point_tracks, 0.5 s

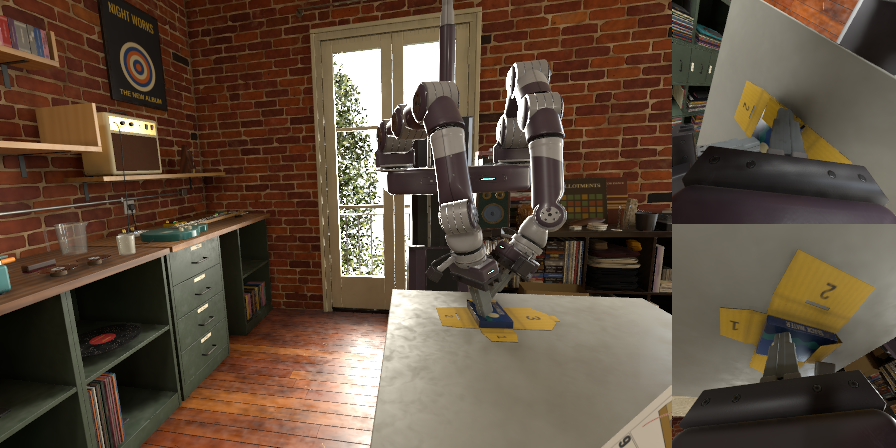R 327 186 748, 35 90 27, -39 -12 91, 0. L 370 166 825, -54 82 18, 83 50 25, 0. Base. Camera 1211, -4 -99 -16
0: (469.9, 260.2, 0.716)
1: (487.0, 309.0, 0.739)
2: (479.8, 305.8, 0.757)
10: (519.1, 251.8, 0.803)
11: (490.2, 293.2, 0.827)
12: (484.3, 289.6, 0.822)
base: (0.000, 0.000, 0.000)

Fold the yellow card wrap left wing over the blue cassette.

0: (469.7, 262.1, 0.718)
1: (486.6, 310.4, 0.742)
2: (479.5, 307.2, 0.760)
10: (531.9, 258.9, 0.784)
11: (491.1, 292.5, 0.819)
12: (492.6, 294.4, 0.800)
base: (0.000, 0.000, 0.001)
